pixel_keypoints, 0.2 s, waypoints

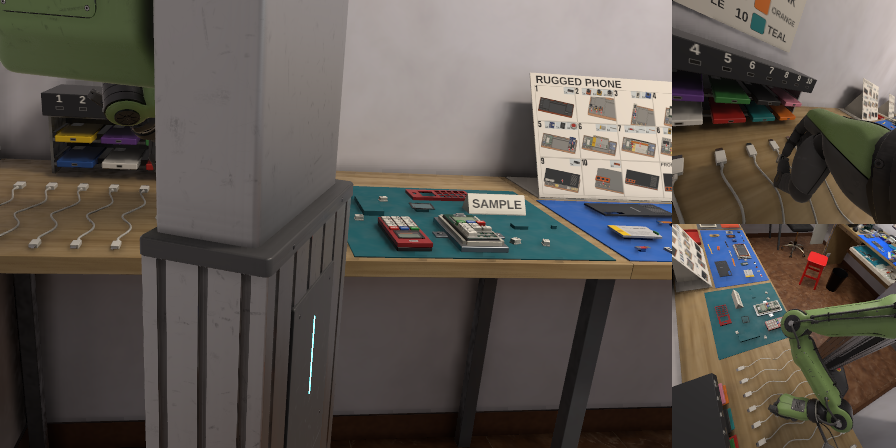R -299 -98 1179, -14 77 63, 62 -43 66, 1, tips 17 34 106, 18 56 108, 6 45 64, -10 43 57. Base. Camera 355, 7 -95 -31

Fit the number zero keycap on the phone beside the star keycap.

R338336500336422502343418498t501505498i501496498m500500500r500500500 B491500505
